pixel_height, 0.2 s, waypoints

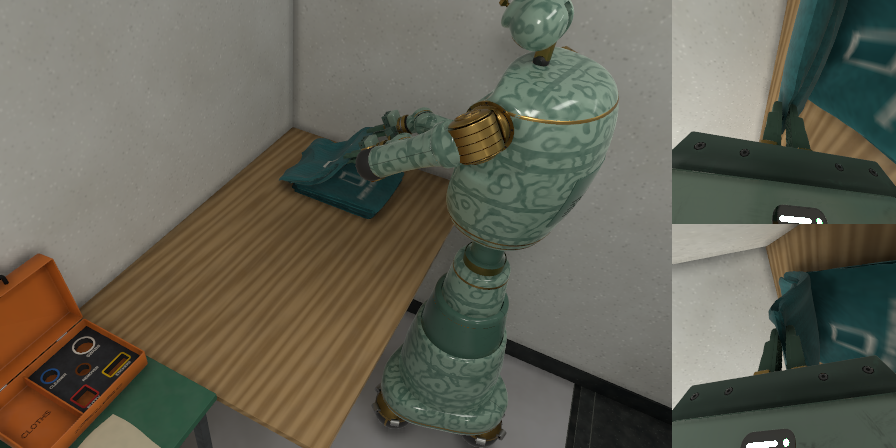R 185 1015 1648, -78 49 38, 44 87 -22, 7. L 101 1015 1481, -78 49 38, 45 87 -21, 7. Base. Camera 1203, 4 66 75, 100 -6 0

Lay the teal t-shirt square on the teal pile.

R378142156500500500497 L356168157500500500497 B500500499
